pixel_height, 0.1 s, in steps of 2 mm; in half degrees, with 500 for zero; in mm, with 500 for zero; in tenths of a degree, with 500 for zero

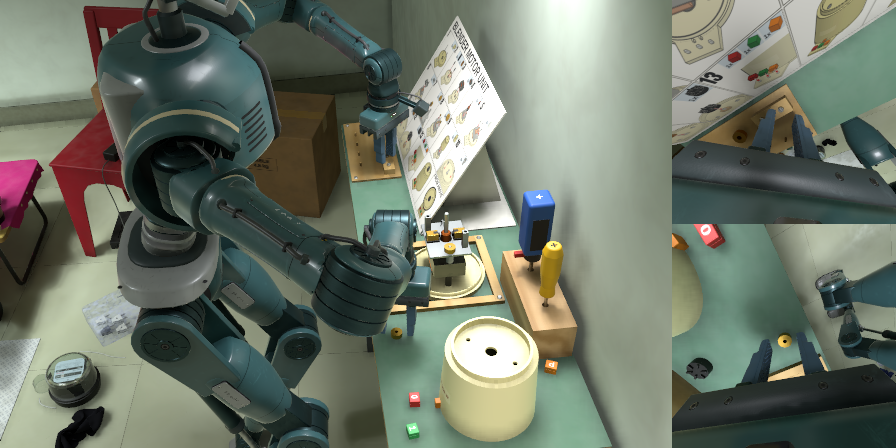R 38 906 833, 1 100 -1, -98 1 19, 36. L 46 881 1315, 0 100 1, -66 1 -75, 25. Base. Camera 1734, -4 63 77, 100 7 0

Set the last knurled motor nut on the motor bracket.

R395328409500500500500 L385153426 B500500500
